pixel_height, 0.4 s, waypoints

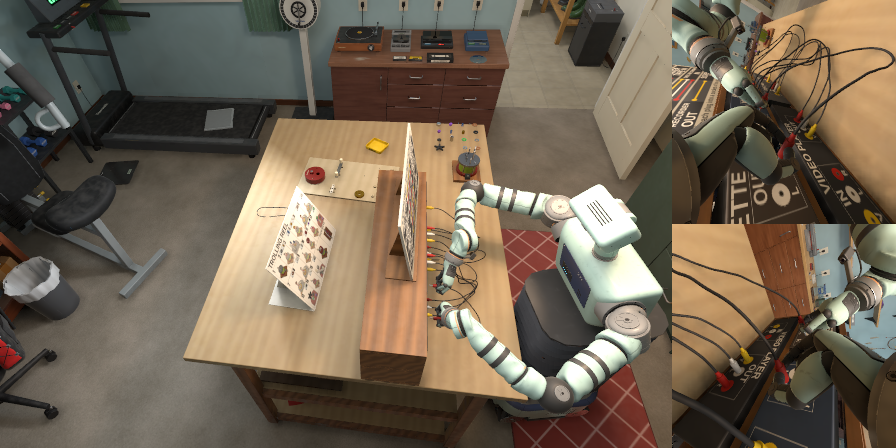R 281 1250 760, -49 87 8, -16 0 -99, 3, tips 15 27 91, 15 48 92, 5 38 52. L 264 1253 638, -36 93 5, -15 0 -99, 2, tips 15 -28 91, 15 -48 92, 5 -38 53. Base. Camera 1413, -5 76 65, 100 6 0

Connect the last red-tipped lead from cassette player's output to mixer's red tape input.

R435287164500500500497t501504498i501495498m500499501 L436319160500500500498t501496498i501504498m500500500 B501500500
